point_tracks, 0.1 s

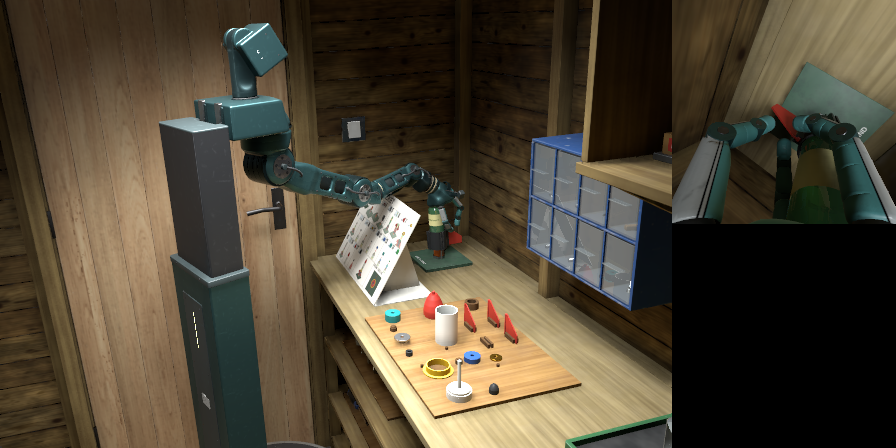R 393 4 2109, 39 85 36, -89 45 -9, 25, tips 0 -21 153, 18 10 153, -18 10 153. Base. Camera 1627, -5 -95 -32
0: (438.3, 193.8, 2.066)
1: (455.6, 221.2, 2.111)
2: (444.1, 227.1, 2.108)
3: (0.000, -0.021, 0.153)
4: (0.018, 0.010, 0.153)
5: (-0.018, 0.010, 0.153)
base: (0.000, 0.000, 0.000)

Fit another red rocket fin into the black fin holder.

0: (438.3, 190.4, 2.062)
1: (456.1, 217.7, 2.108)
2: (443.7, 224.0, 2.104)
3: (0.000, -0.023, 0.153)
4: (0.020, 0.011, 0.153)
5: (-0.020, 0.011, 0.153)
